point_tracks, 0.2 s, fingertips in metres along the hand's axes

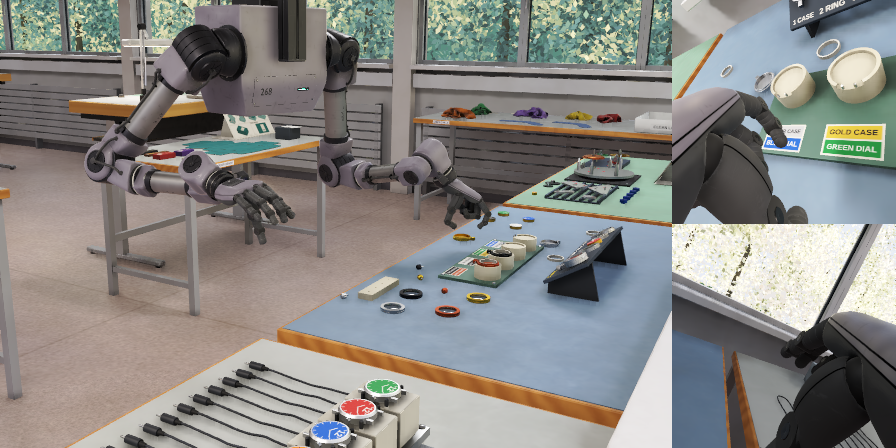R -124 6 1495, 53 84 -12, 47 -41 -78, 96, tips 15 -12 123, 26 105 124, 5 106 125, -16 106 122, -40 102 103. L 351 10 2023, 0 97 24, -99 4 -16, 35, tips 15 -12 113, 24 -81 114, 5 -44 74, -11 -40 66, -27 -38 59. Base. Camera 563, 1 -97 -24
0: (241.6, 175.9, 1.509)
1: (261.0, 237.7, 1.540)
2: (284.9, 214.1, 1.450)
3 thumb: (0.015, -0.012, 0.123)
4 index: (0.026, 0.105, 0.124)
5 middle: (0.005, 0.106, 0.125)
6 ring: (-0.016, 0.106, 0.122)
7 little: (-0.040, 0.102, 0.103)
10: (467.5, 182.6, 1.995)
11: (455.6, 226.9, 2.019)
12: (475.3, 226.1, 2.028)
13 thumb: (0.015, -0.012, 0.113)
14 index: (0.024, -0.081, 0.114)
15 middle: (0.005, -0.044, 0.074)
16 ring: (-0.011, -0.040, 0.066)
17 little: (-0.027, -0.038, 0.059)
base: (0.000, 0.000, 0.000)

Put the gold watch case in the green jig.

10: (463.8, 179.5, 2.043)
11: (453.5, 223.4, 2.061)
12: (470.0, 221.3, 2.084)
16 ring: (-0.012, -0.041, 0.065)
17 little: (-0.027, -0.038, 0.058)
